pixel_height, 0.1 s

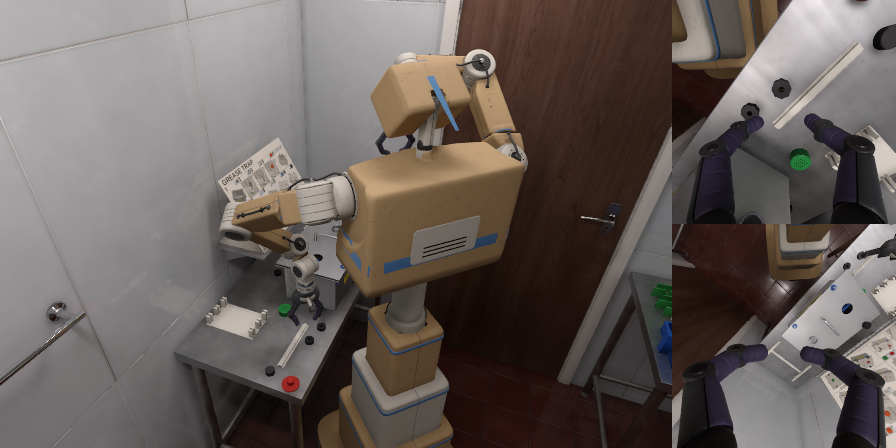R 198 595 1327, 0 100 0, -95 0 -30, 33, tips 0 -25 130, 0 24 130. L -99 1071 1036, -2 100 3, -92 -1 -39, 46, tips 0 31 146, 0 -31 147. Base. Camera 1173, 0 55 84, 100 0 0

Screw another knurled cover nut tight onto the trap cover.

R393154578500500500499i500500500 L308327075497501498501t500500500i500500500 B500500500
